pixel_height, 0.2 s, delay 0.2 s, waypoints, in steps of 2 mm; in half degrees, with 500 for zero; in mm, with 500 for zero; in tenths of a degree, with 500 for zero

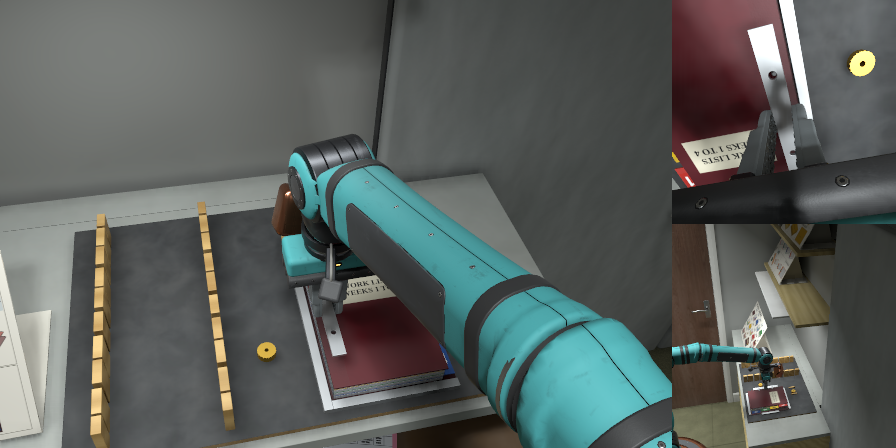R 20 697 542, 0 100 0, -97 0 -23, 17. Base. Camera 1572, 3 71 70, 100 -5 0

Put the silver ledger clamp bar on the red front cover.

R326309431500500500483 B500501500
